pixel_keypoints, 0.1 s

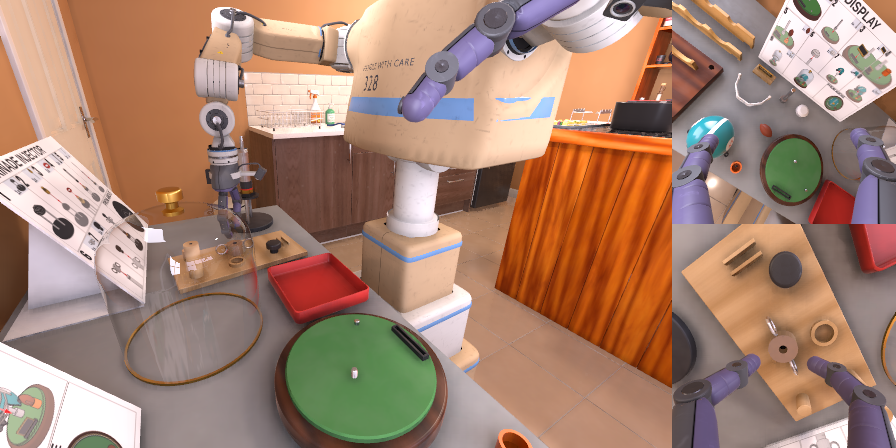R -238 6 704, 0 92 39, 1 39 -92, 46, tips 0 -32 146, 0 31 147. L 112 -37 154, -47 88 4, -85 -46 24, 126, tips 0 75 146, 0 -74 147. Base. Camera 1139, 1 -92 -39

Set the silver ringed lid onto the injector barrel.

R391433507t500500500i500500500 L839103499 B500500500
